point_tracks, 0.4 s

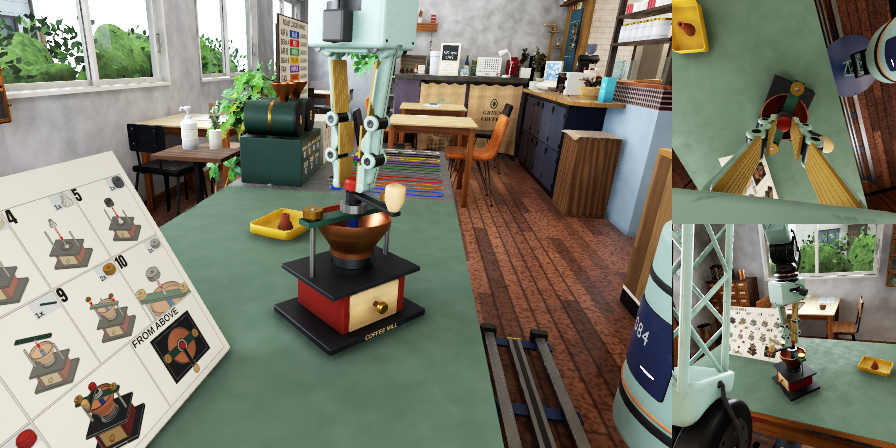R 27 -74 652, -3 94 34, 78 23 -57, 27. Camera 380, 2 -94 -34
0: (358.0, 82.7, 0.611)
1: (340.6, 168.1, 0.665)
2: (367.3, 173.7, 0.638)

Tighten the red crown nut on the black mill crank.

0: (358.6, 82.7, 0.611)
1: (337.5, 167.1, 0.671)
2: (373.4, 174.9, 0.632)
